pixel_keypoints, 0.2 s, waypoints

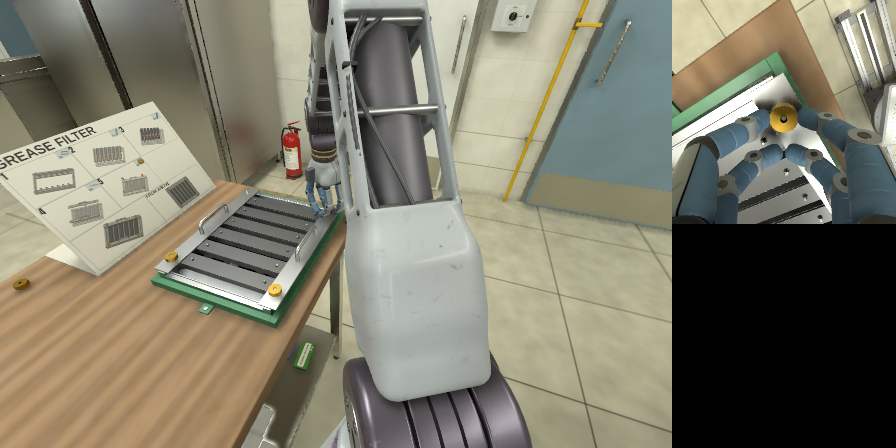R -29 -41 821, -1 79 61, 65 47 -60, 23, tips 18 -19 147, 18 20 147, -18 9 144, -18 -9 143. Base. Camera 535, 0 -79 -62

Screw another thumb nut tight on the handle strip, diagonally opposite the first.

R490417495482475487500480503t500499500i500501500m500501499r500500500 B500500500
